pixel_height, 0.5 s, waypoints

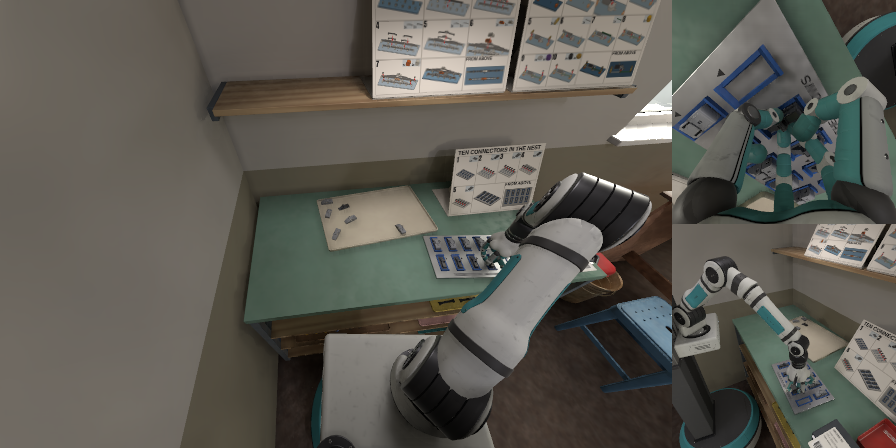R 605 764 456, 0 100 -1, -100 -1 -1, 12, tips 0 -15 146, 25 -8 108, 7 11 147, -8 11 146, -25 -9 108. Base. Camera 794, 0 77 64, 100 0 0

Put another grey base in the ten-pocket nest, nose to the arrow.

R489259030500500500518t500487499i500500500m505507500r495507500l500500501 B500500500
